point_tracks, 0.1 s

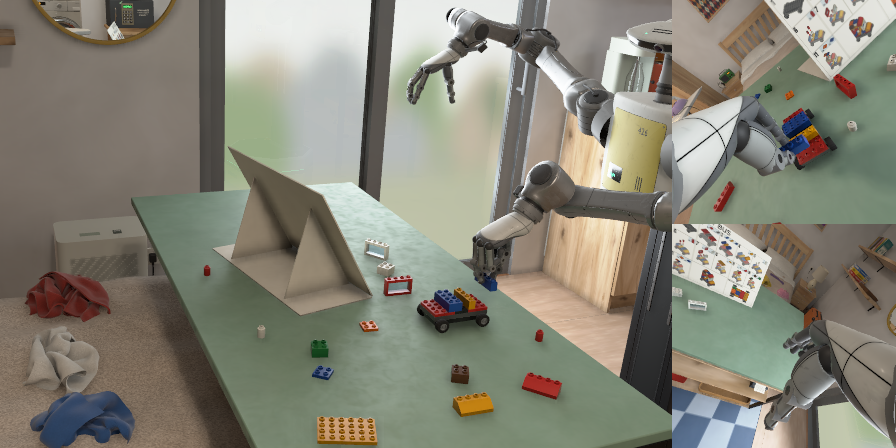R 282 -361 2233, -5 94 35, -97 3 -23, 104, tips 9 -10 133, 25 112 135, 7 113 135, -11 113 131. L 318 111 1621, -7 94 33, 92 -7 38, 2, tips 17 -38 134, 17 -63 135, 7 -49 67, -11 -47 60. Base. Camera 749, 6 -94 -34
0: (436.4, 56.7, 2.192)
1: (452.2, 98.8, 2.247)
2: (411.9, 98.4, 2.219)
3: (0.009, -0.010, 0.133)
4: (0.025, 0.112, 0.135)
5: (0.007, 0.113, 0.135)
6: (-0.011, 0.113, 0.131)
10: (494.0, 222.1, 1.581)
11: (490.5, 275.3, 1.625)
12: (481.9, 276.2, 1.617)
13: (0.017, -0.038, 0.134)
14: (0.017, -0.063, 0.135)
15: (0.007, -0.049, 0.067)
16: (-0.011, -0.047, 0.060)
base: (0.000, 0.000, 0.000)

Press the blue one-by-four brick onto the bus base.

0: (436.5, 56.7, 2.191)
1: (452.3, 98.7, 2.247)
2: (412.1, 98.3, 2.219)
10: (487.2, 228.9, 1.603)
11: (483.0, 281.2, 1.647)
12: (474.8, 282.0, 1.639)
13: (0.019, -0.069, 0.120)
14: (0.023, -0.033, 0.119)
